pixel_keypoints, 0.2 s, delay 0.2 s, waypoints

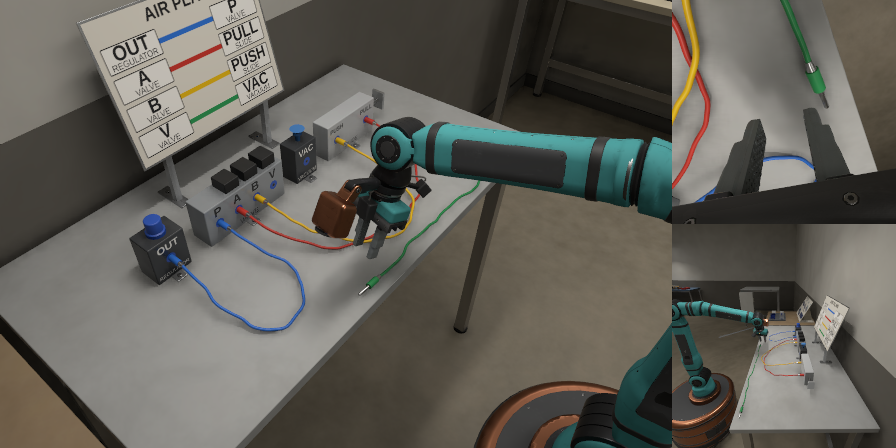R 59 43 1057, -24 81 53, 59 56 -58, 33. Camera 1697, -1 -72 -69

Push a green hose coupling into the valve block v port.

R559465491534535486553555489
